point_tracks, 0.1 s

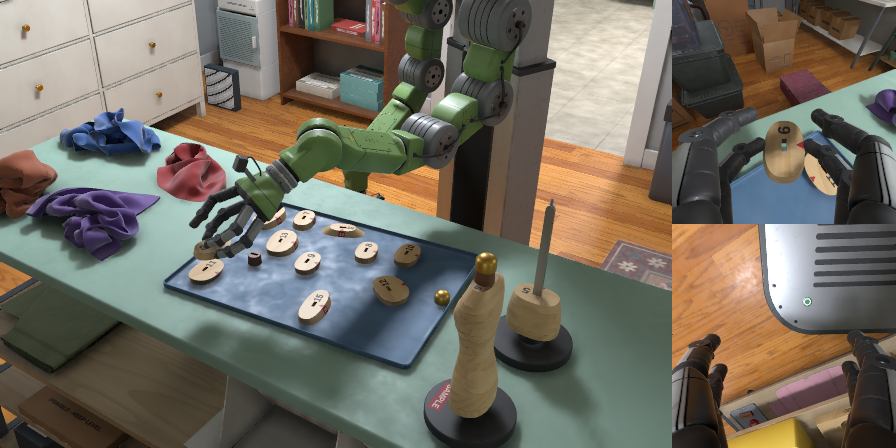R 55 56 2185, 1 85 52, 50 45 -74, 126, tips 18 -74 147, 18 74 147, -18 74 147, -18 -74 147. L -219 24 1337, -76 65 -8, -48 -46 75, 54, tips 18 35 147, 18 -35 147, -18 -28 147, -18 30 146. Base. Camera 1627, -1 -85 -52
0: (354.5, 206.4, 2.123)
1: (341.4, 231.1, 2.239)
2: (368.1, 255.2, 2.131)
3: (0.018, -0.074, 0.147)
4: (0.018, 0.074, 0.147)
5: (-0.018, 0.074, 0.147)
6: (-0.018, -0.074, 0.147)
10: (261.5, 192.2, 1.347)
11: (201.3, 226.9, 1.365)
12: (216.6, 247.2, 1.309)
13: (0.018, 0.035, 0.147)
14: (0.018, -0.035, 0.147)
15: (-0.018, -0.028, 0.147)
16: (-0.018, 0.030, 0.146)
base: (0.000, 0.000, 0.000)

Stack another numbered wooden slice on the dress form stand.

0: (354.4, 206.5, 2.123)
1: (341.3, 231.2, 2.240)
2: (368.0, 255.3, 2.132)
10: (261.0, 192.2, 1.347)
11: (200.9, 227.0, 1.365)
12: (216.1, 247.1, 1.310)
15: (-0.018, -0.018, 0.144)
16: (-0.018, 0.020, 0.145)
base: (-0.002, 0.003, 0.000)
